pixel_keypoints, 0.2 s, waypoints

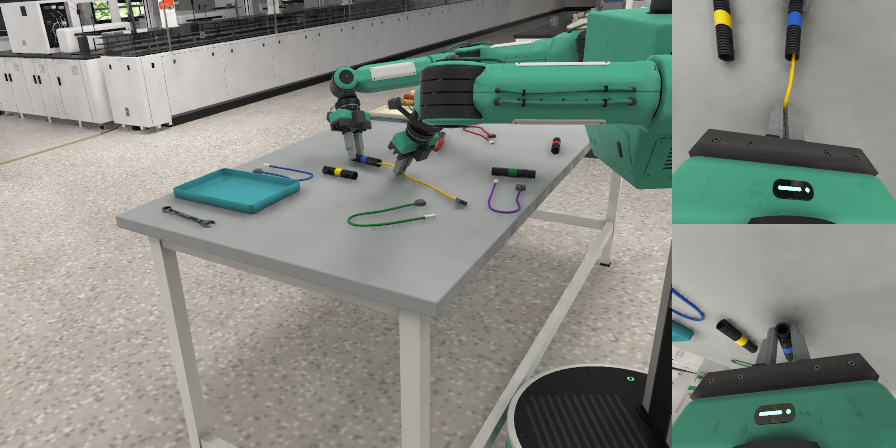R 55 -185 1564, 16 98 -14, 75 -3 66, 20. L 158 -136 1440, -27 60 76, 81 -29 52, 4. Base. Camera 466, -6 -92 -39

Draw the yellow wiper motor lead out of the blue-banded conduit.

R512334500517396504521397496 L583367493568417492562420494 B500500500
